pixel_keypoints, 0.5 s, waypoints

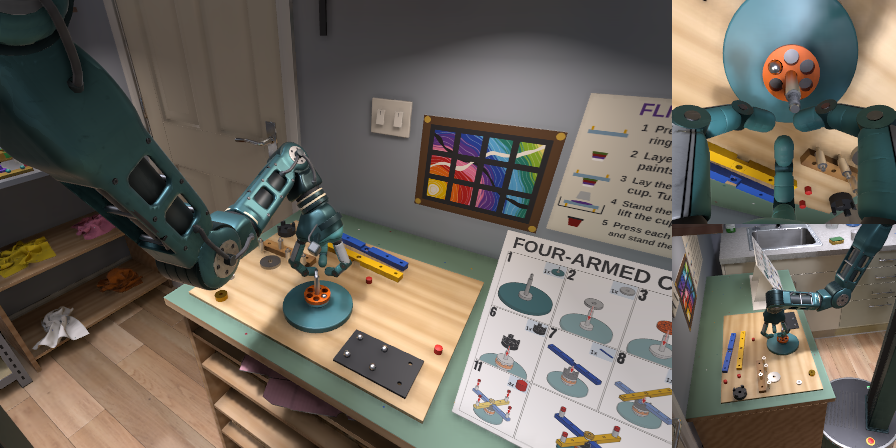R -30 103 761, 1 87 50, -83 -27 49, 19, tips 0 -18 136, 16 9 136, -15 9 136. Base. Camera 547, -1 -87 -50

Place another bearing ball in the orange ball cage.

R518497442523578447511569447t500500500i500500500m500500500 B500500500
